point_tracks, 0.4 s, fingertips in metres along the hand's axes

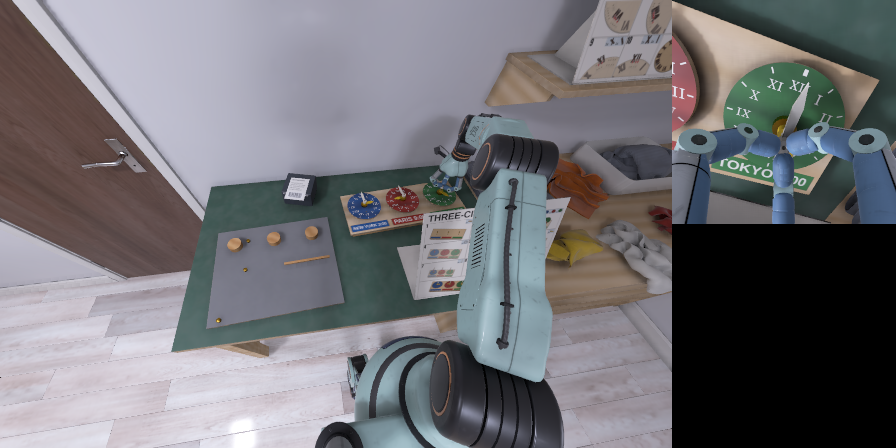R 424 -148 891, 0 56 83, 100 -1 1, 8, tips 0 -12 132, 11 5 132, -11 6 132. Base. Head -7 56. Camera 734, 0 -56 -83
0: (455.0, 162.0, 0.791)
1: (438.0, 185.8, 0.891)
2: (445.1, 185.8, 0.891)
3 thumb: (0.000, -0.012, 0.132)
4 index: (0.011, 0.005, 0.132)
5 middle: (-0.011, 0.006, 0.132)
base: (0.000, 0.000, 0.000)
head: (-0.128, 0.973)

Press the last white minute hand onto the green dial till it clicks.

0: (453.8, 164.4, 0.799)
1: (437.4, 187.7, 0.899)
2: (443.8, 187.7, 0.899)
3 thumb: (0.000, -0.010, 0.130)
4 index: (0.010, 0.005, 0.132)
5 middle: (-0.010, 0.004, 0.131)
